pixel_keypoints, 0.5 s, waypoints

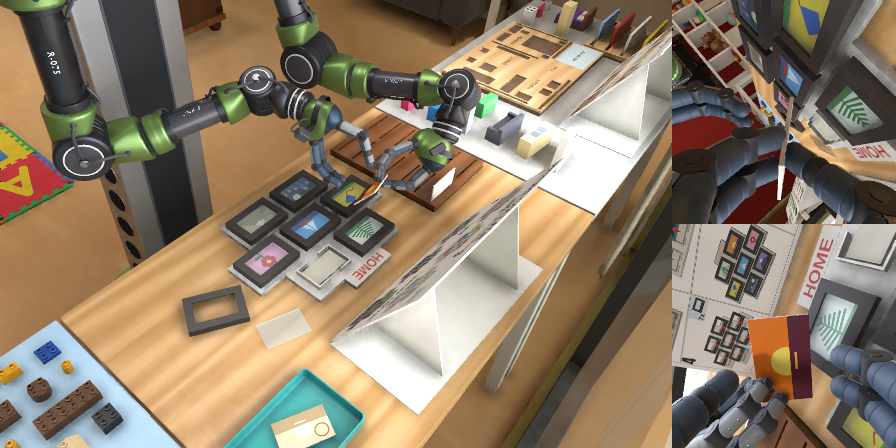R 33 -107 1089, 57 80 20, -74 40 54, 62, tips 0 -40 145, 12 40 147, -12 39 147. L 95 -90 1124, -85 52 -4, 51 84 19, 0, tips 0 7 144, 12 -6 146, -12 -7 146. Base. Camera 839, 4 -70 -71

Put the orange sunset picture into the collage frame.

R492367508542428511513454508t500500500i500500500m500499500 L595387500547439499543427499t500470481i500530480m500532478 B500500500
